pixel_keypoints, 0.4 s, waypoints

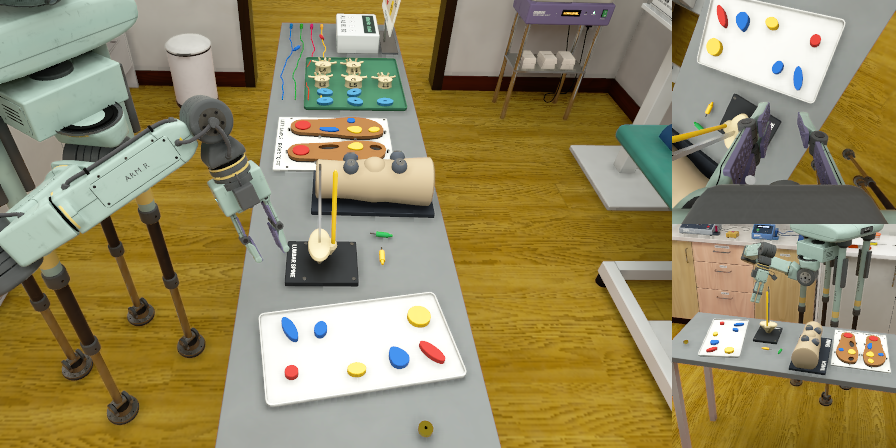R -122 38 904, 32 81 48, -85 47 -23, 35. Base. Camera 798, 3 -73 -68

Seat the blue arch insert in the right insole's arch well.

R450563483466623514439640506 B500500500
